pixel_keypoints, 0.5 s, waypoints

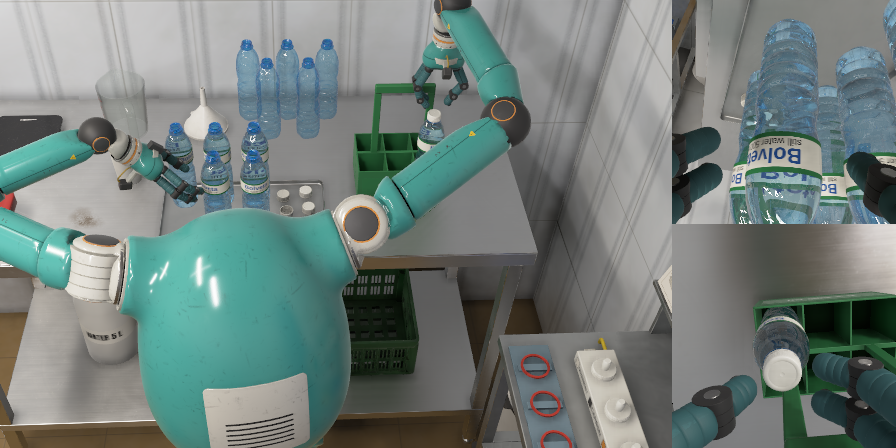R 222 -273 1833, -5 71 70, -100 -1 -6, 31, tips 0 -24 144, 12 24 146, -12 23 145. L -314 -93 1783, 64 33 70, -37 -66 66, 73, tips 0 45 145, 12 -44 146, -12 -44 146. Base. Camera 1384, 3 -70 -71

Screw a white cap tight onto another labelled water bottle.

R528259487538329488511331486t500497501i500501500m500503501 L309401500347413501359455499t500500500i500500500m500499501 B500500500
